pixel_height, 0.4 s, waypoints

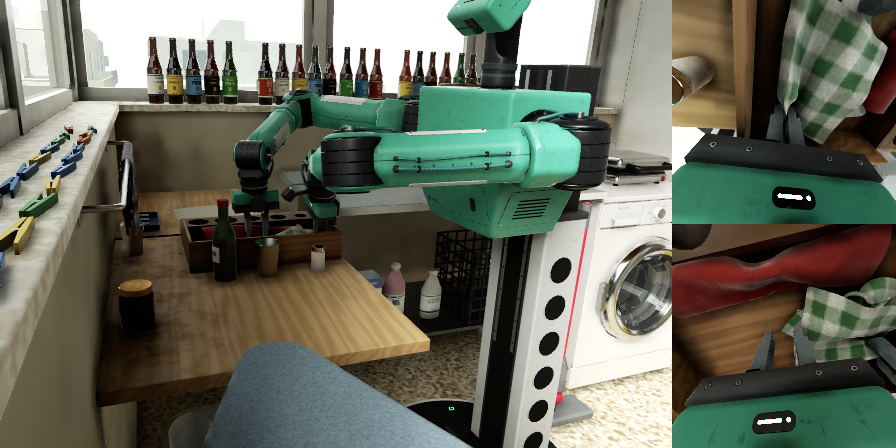R -185 408 1256, 5 100 2, 94 -6 33, 28. L -32 419 1253, -5 99 13, -34 -14 93, 4. Camera 450, 1 28 96, 100 -3 0

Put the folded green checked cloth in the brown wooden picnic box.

R257238034500499500502 L317242030500500500499
